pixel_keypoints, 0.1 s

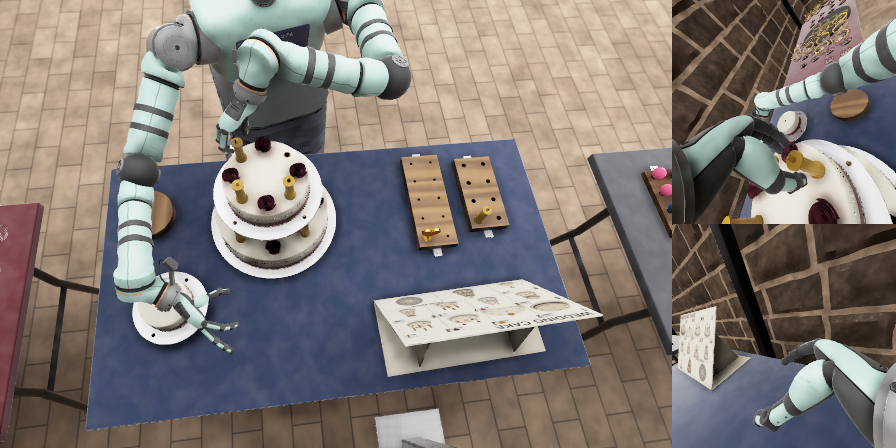R -238 189 945, 79 -5 61, 33 87 -36, 81, tips 13 -1 104, 18 79 105, 3 128 86. L -217 -185 928, -5 39 92, 62 -71 34, 40, tips 13 -14 105, 18 -66 105, 3 -66 105. Base. Camera 1117, 5 -39 -92

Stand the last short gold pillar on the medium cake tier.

R338640500t500500500i500499500m500500500 L402305466421349470402376470t500500500i500500500m500500500 B500500500
